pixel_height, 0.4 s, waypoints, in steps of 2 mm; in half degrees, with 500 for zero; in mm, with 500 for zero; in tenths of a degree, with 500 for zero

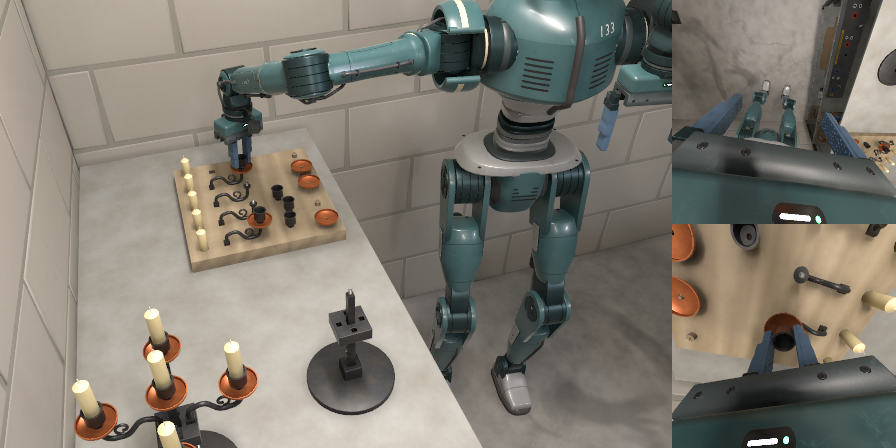R -247 822 1266, -6 100 -1, -69 -5 -73, 27. L 477 523 849, 0 100 0, -99 0 -10, 110. Base. Camera 1780, -1 63 78, 100 2 0

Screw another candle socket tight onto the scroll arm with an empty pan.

R240158480500497500515 B500500500
